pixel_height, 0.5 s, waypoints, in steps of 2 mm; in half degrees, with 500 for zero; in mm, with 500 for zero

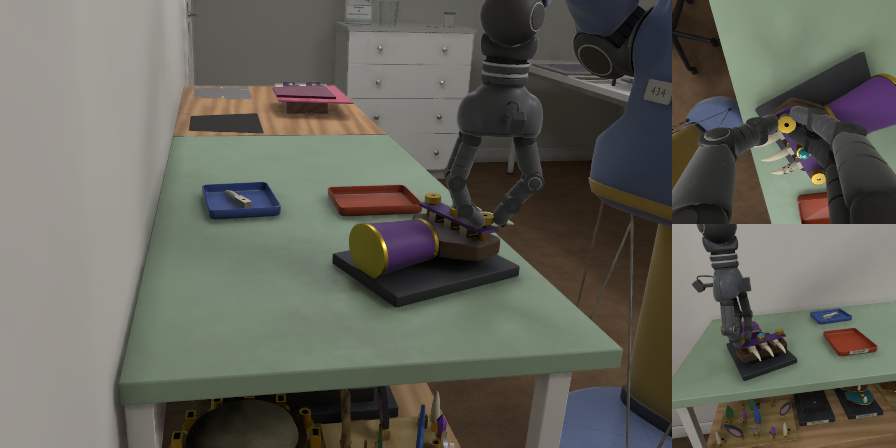R 223 302 895, 0 100 0, -100 0 2, 13, tips 0 -18 176, 15 17 178, -15 18 178. Camera 1225, 1 34 94, 100 -3 0

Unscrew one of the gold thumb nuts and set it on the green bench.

R487208463500457499487t500508497i500493497m500492496
